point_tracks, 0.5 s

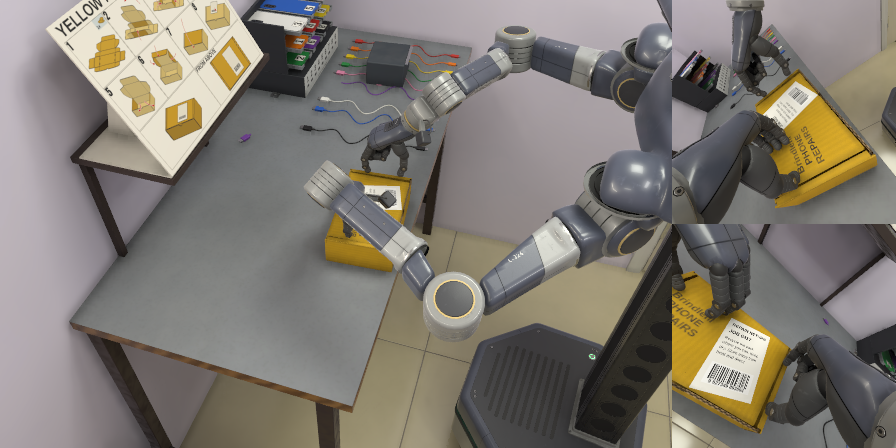R 109 -124 1376, 2 69 72, -98 -13 16, 40, tips 15 9 124, 15 83 125, 6 44 73, -10 41 65, -21 39 58. L 34 -4 1274, 2 68 73, -25 71 -66, 41, tips 15 -18 124, 21 -74 125, 4 -74 125, -12 -75 121, -27 -77 109. Base. Camera 1005, -2 -69 -73
0: (384.6, 126.7, 1.289)
1: (395.7, 170.4, 1.371)
2: (369.9, 167.4, 1.380)
3: (0.015, 0.009, 0.124)
4: (0.015, 0.083, 0.125)
5: (0.006, 0.044, 0.073)
6: (-0.010, 0.041, 0.065)
7: (-0.021, 0.039, 0.058)
10: (351.2, 179.5, 1.186)
11: (347.7, 231.4, 1.254)
12: (354.4, 211.1, 1.294)
13: (0.015, -0.018, 0.124)
14: (0.021, -0.074, 0.125)
15: (0.004, -0.074, 0.125)
16: (-0.012, -0.075, 0.121)
17: (-0.027, -0.077, 0.109)
base: (0.000, 0.000, 0.000)

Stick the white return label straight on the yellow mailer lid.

0: (387.7, 117.7, 1.270)
1: (398.4, 162.6, 1.353)
2: (372.4, 159.5, 1.362)
3: (0.015, 0.010, 0.124)
4: (0.015, 0.084, 0.125)
5: (0.006, 0.044, 0.075)
7: (-0.021, 0.039, 0.059)
10: (350.7, 182.9, 1.192)
11: (347.4, 234.4, 1.260)
12: (354.1, 214.1, 1.299)
13: (0.015, -0.019, 0.124)
15: (0.003, -0.076, 0.126)
17: (-0.027, -0.078, 0.109)
base: (0.000, 0.000, -0.001)
